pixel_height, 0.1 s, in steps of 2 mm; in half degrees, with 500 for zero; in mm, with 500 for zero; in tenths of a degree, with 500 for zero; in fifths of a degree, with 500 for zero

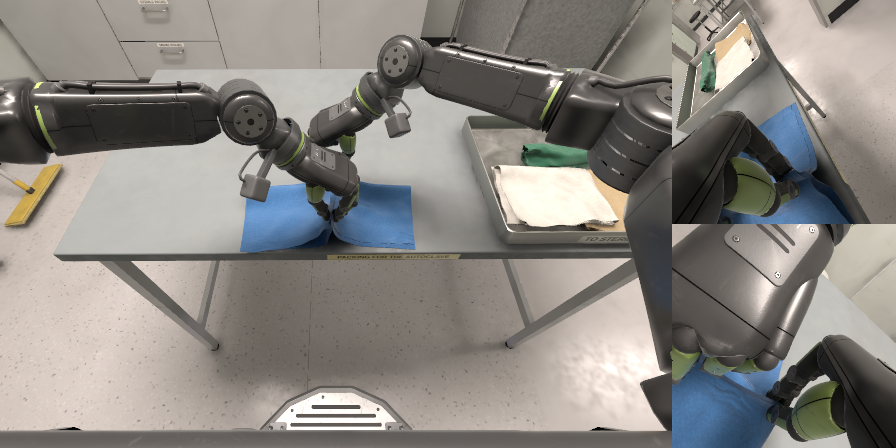R -8 440 432, -1 100 1, -100 -1 -1, 0, tips 15 35 125, 23 49 125, 7 51 127, -10 43 56, -22 42 51. L -4 442 326, 1 100 0, -100 1 -1, 0, tips 13 -36 125, 17 -51 126, 6 -50 126, -10 -43 56, -22 -42 51. Base. Head 0 55. Camera 1326, 0 82 57, 100 0 0

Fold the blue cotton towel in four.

R331167443500500500499t504533485i495485493m497484491r500500500l501499500 L333214442500500500500t506468485i502515493m499515491r500500500l501501501 B500500500
